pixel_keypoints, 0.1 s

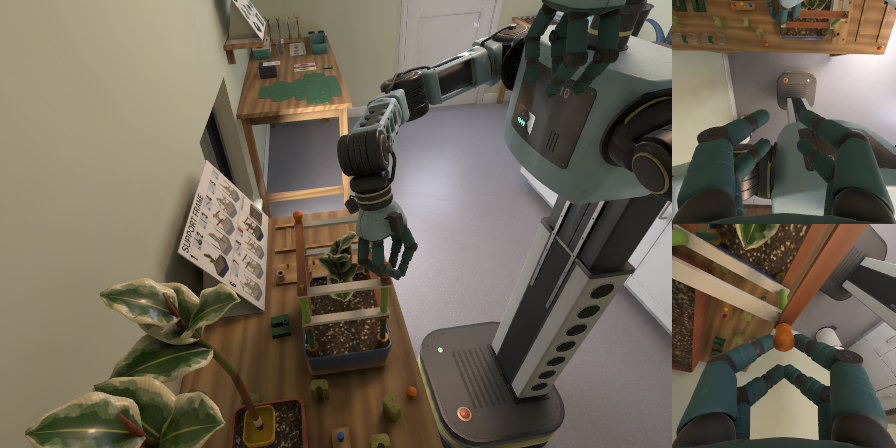R 101 82 654, 26 87 41, 80 -44 41, 15, tips 18 -15 130, 19 15 131, -19 5 127, -19 -5 127. L 291 -194 478, 6 76 65, -12 -64 76, 30, tips 19 23 131, 19 -23 131, -19 -23 131, -19 23 131. Base. Camera 834, -6 -76 -65

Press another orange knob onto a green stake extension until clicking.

R540482506550573510558565501t500525488i500463476m500474482r500525482 L754128500708272497728289504t500500499i500500500m500500500r500500500 B500500500
